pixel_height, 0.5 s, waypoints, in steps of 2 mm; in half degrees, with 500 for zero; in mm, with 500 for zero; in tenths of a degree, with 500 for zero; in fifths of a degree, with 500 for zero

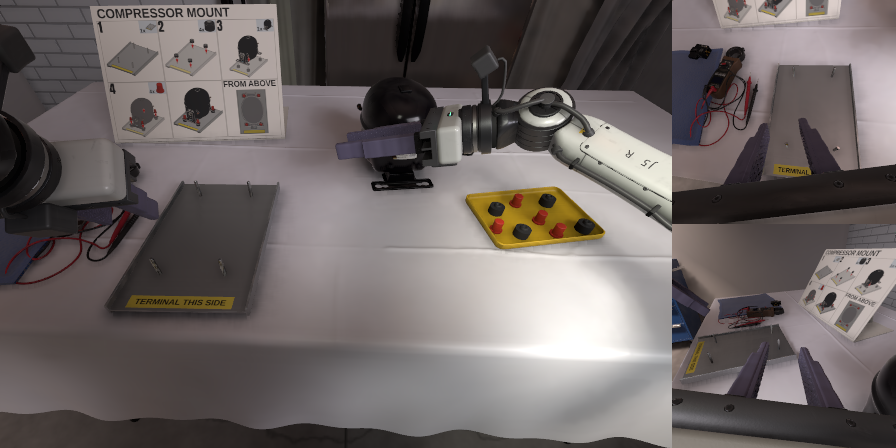R 23 260 456, -91 29 28, 34 17 93, 44. L -265 268 305, -14 78 61, 98 2 20, 44. Base. Head 3 44. Camera 1168, 0 69 72, 100 0 0

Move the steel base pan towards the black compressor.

R268157427490518445500 L140237420490471495500 B500500500
